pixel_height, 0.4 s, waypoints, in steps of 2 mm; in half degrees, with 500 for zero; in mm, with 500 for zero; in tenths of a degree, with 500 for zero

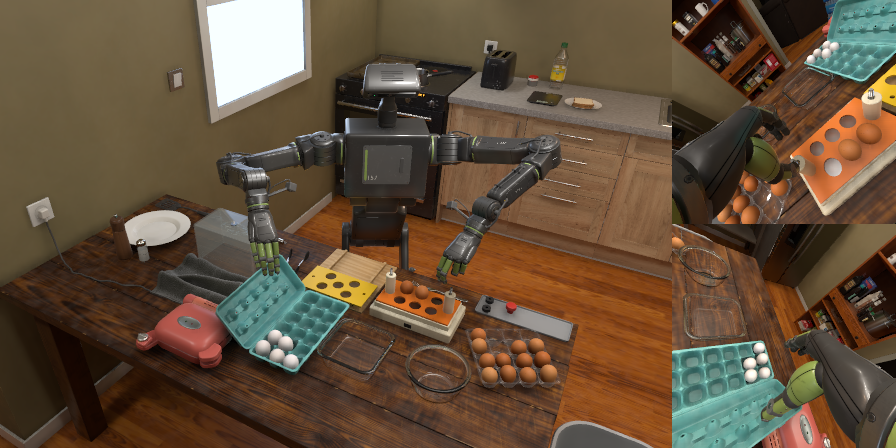R -178 854 1224, 1 100 0, 29 0 -96, 96, tips 15 -12 123, 21 106 124, 4 106 125, -13 107 122, -28 104 102. L 337 944 1272, -11 99 -2, 67 9 73, 45, tips 15 -17 125, 24 -77 126, 6 -76 126, -10 -40 66, -21 -39 60. Base. Camera 1910, 0 52 86, 100 -1 0

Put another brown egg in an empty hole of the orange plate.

R270257528 L476291477506545504499t500500500i500500500m500500500r500500499l500500500 B500500500
